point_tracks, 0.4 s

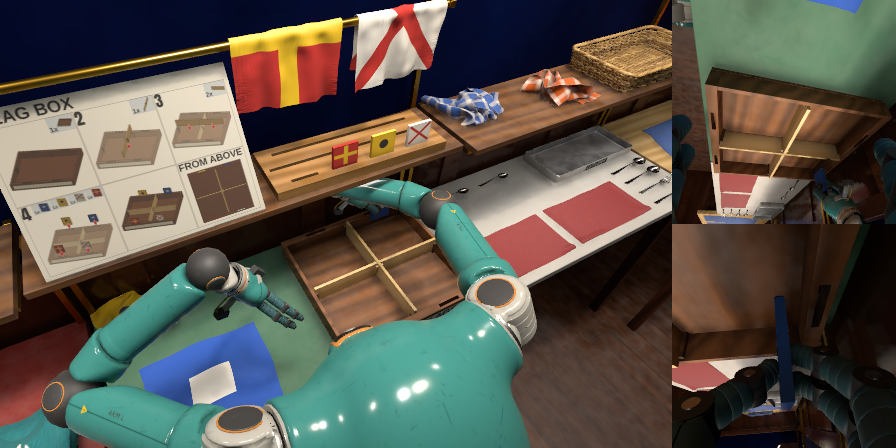R 122 -56 1314, 59 25 77, -48 -66 58, 2, tips 0 -9 145, 12 9 146, -12 9 146. L -134 157 922, 35 35 87, -65 -58 49, 126, tips 0 75 145, 12 -74 147, -12 -74 147. Base. Camera 1795, 2 -70 -71
0: (353.0, 192.8, 1.222)
1: (376.7, 207.0, 1.308)
2: (373.0, 202.6, 1.320)
3: (0.000, -0.009, 0.145)
4: (0.012, 0.009, 0.146)
5: (-0.012, 0.009, 0.146)
10: (243.3, 283.4, 0.818)
11: (254.1, 274.1, 0.958)
12: (293.3, 319.2, 0.887)
13: (0.000, 0.075, 0.145)
14: (0.012, -0.074, 0.147)
15: (-0.012, -0.074, 0.147)
base: (0.000, 0.000, 0.000)

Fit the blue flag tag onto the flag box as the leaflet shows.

0: (350.9, 190.6, 1.229)
1: (374.7, 204.8, 1.314)
2: (371.3, 200.8, 1.326)
3: (0.000, 0.015, 0.131)
4: (0.012, -0.012, 0.135)
5: (-0.012, -0.014, 0.134)
